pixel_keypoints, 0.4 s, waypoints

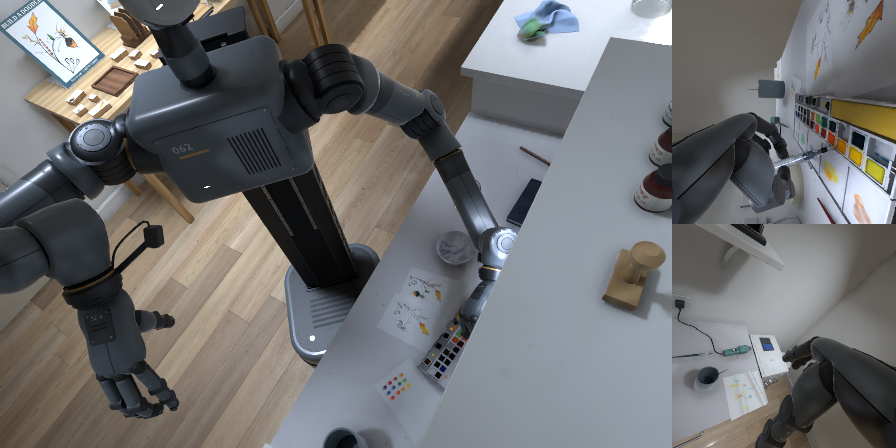R -242 194 594, 22 52 82, 17 81 -56, 96, tips 17 -13 122, 29 106 123, 6 107 125, -18 107 121. L 344 262 950, 40 91 12, 89 -41 21, 1, tips 18 -33 108, 25 -57 109, 6 -44 69, -13 -41 62. Base. Camera 1796, -22 -52 -82

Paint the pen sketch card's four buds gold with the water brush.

R273664500 L633598502654667501649671503t501498499i500502499m500500501r500500500 B500500500
